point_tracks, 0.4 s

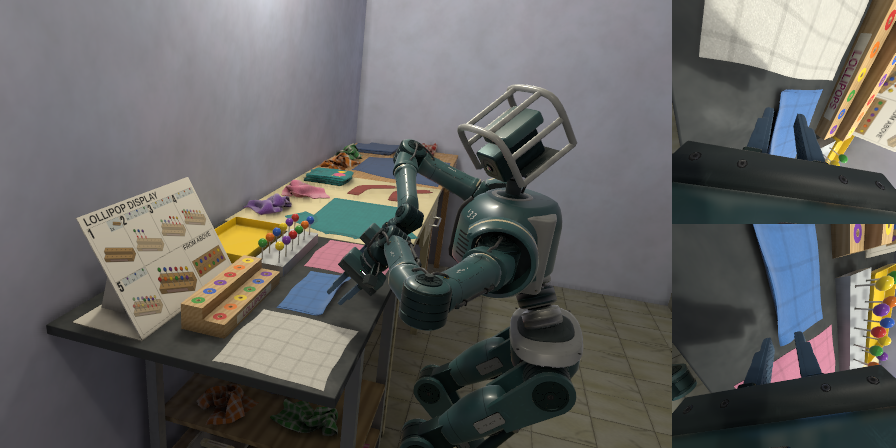R 63 118 1499, -64 65 42, -71 -70 1, 28. L 3 176 1321, -64 65 42, -71 -70 -1, 28. Base. Camera 659, 7 -94 -33
0: (385.9, 237.6, 1.448)
1: (363.2, 270.5, 1.498)
2: (351.2, 258.6, 1.499)
10: (368.2, 264.0, 1.271)
11: (329.5, 286.8, 1.321)
12: (343.2, 300.3, 1.321)
base: (0.000, 0.000, 0.000)

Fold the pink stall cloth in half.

0: (386.1, 234.5, 1.445)
1: (363.5, 267.6, 1.495)
2: (351.5, 255.6, 1.496)
10: (368.5, 260.4, 1.268)
11: (329.7, 283.6, 1.318)
12: (343.5, 297.0, 1.318)
